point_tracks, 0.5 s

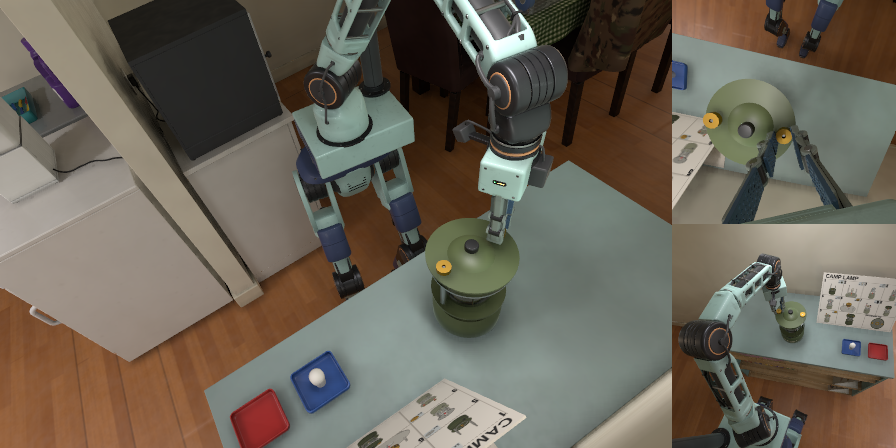R 279 2 702, 20 61 77, 53 -73 44, 25. Base. Camera 1706, -20 -60 -77
0: (507.4, 175.2, 0.610)
1: (494.0, 234.2, 0.692)
2: (503.2, 215.0, 0.712)
base: (0.000, 0.000, 0.000)

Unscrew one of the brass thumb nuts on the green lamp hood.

0: (507.7, 175.6, 0.612)
1: (506.4, 231.7, 0.693)
2: (491.0, 218.6, 0.715)
